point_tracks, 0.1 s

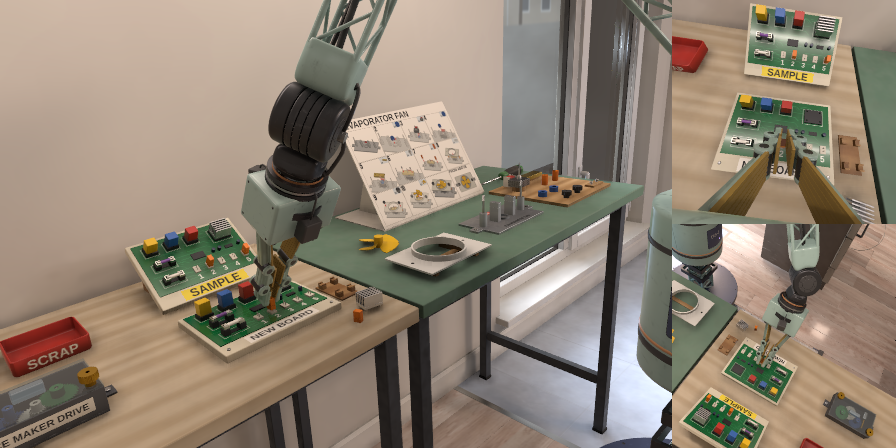R -117 113 925, -24 74 63, 75 -27 60, 8. Base. Camera 446, -8 -95 -31
0: (279.8, 238.8, 0.849)
1: (260.7, 291.3, 0.916)
2: (274.2, 285.7, 0.933)
base: (0.000, 0.000, 0.000)

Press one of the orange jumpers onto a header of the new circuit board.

0: (280.6, 244.2, 0.852)
1: (261.6, 296.1, 0.919)
2: (274.9, 290.6, 0.936)
